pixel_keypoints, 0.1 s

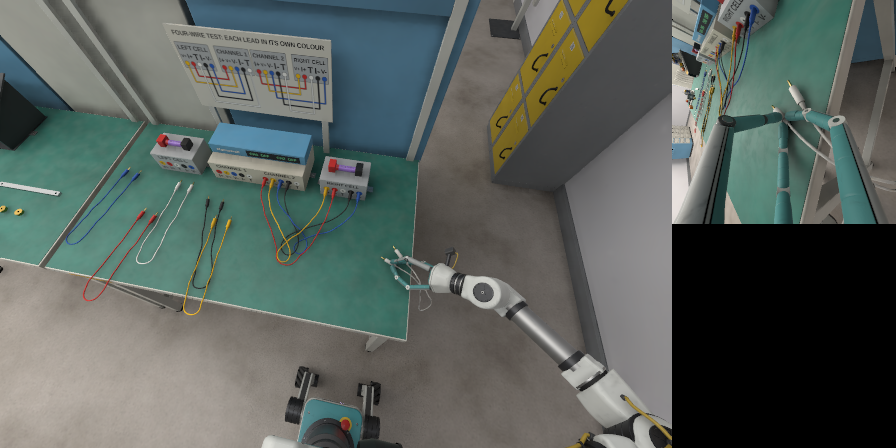R 192 132 925, -65 -14 75, 48 69 54, 7, tips 0 -10 199, 9 3 199, -9 4 198. Base. Camera 888, -1 -48 -88

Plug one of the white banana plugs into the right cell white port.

R589573503556556505558561499t500501500i497500500m503500500 B500500500
